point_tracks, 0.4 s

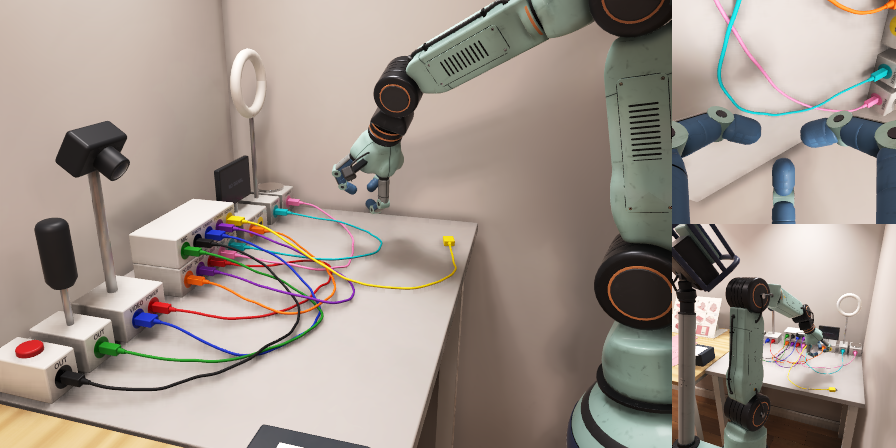R 52 -54 1109, -20 65 74, -36 -75 56, 32, tips 0 -27 133, 19 11 133, -19 11 133. Base. Camera 446, -2 -94 -35
0: (378.9, 147.3, 1.021)
1: (367.8, 204.4, 1.095)
2: (357.2, 184.7, 1.124)
3: (0.000, -0.027, 0.133)
4: (0.019, 0.011, 0.133)
5: (-0.019, 0.011, 0.133)
base: (0.000, 0.000, 0.000)

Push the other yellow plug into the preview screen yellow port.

0: (405.5, 153.0, 1.032)
1: (397.1, 205.3, 1.114)
2: (393.2, 190.8, 1.136)
3: (0.000, -0.020, 0.133)
4: (0.013, 0.007, 0.133)
5: (-0.012, 0.007, 0.133)
